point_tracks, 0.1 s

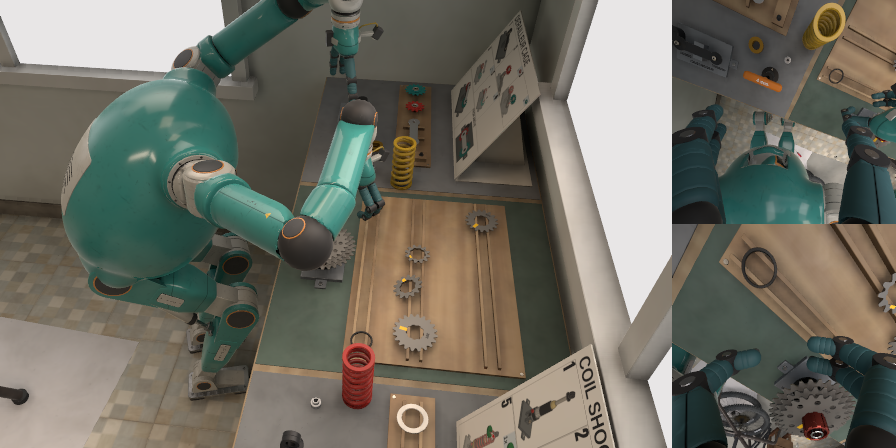R 43 -36 1313, -1 73 68, 64 53 -56, 45, tips 0 -32 130, 12 30 131, -12 31 131. L 21 -314 1336, 0 72 70, 22 68 -70, 126, tips 0 75 145, 12 -74 147, -12 -74 147. Base. Camera 958, 0 -72 -70
0: (356.0, 163.9, 1.231)
1: (344.8, 199.5, 1.331)
2: (363.9, 214.7, 1.295)
3: (0.000, -0.032, 0.130)
4: (0.012, 0.030, 0.131)
5: (-0.012, 0.031, 0.131)
10: (344.5, 34.1, 1.253)
11: (351.8, 101.3, 1.285)
12: (336.9, 67.9, 1.387)
13: (0.000, 0.075, 0.145)
14: (0.012, -0.074, 0.147)
15: (-0.012, -0.074, 0.147)
base: (0.000, 0.000, 0.000)

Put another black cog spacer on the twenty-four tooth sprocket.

0: (367.0, 159.3, 1.273)
1: (361.2, 192.7, 1.377)
2: (369.0, 210.7, 1.331)
4: (0.012, 0.031, 0.131)
10: (344.4, 34.1, 1.253)
11: (351.8, 101.3, 1.285)
12: (336.9, 67.9, 1.388)
